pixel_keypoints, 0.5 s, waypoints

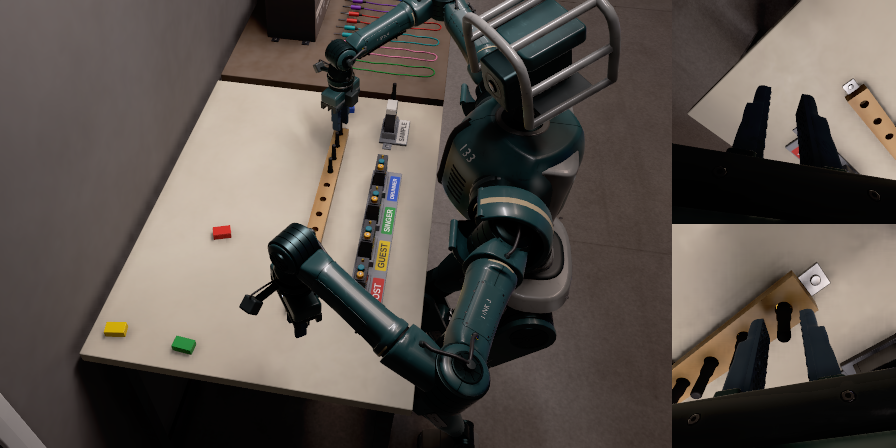R 12 -271 1678, 0 67 75, 58 -61 54, 27. L -69 174 1100, -2 66 75, -42 -69 59, 23. Base. Camera 1995, 1 -66 -75

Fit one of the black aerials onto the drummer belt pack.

R504296504502354508505348499 L458586500 B500500500
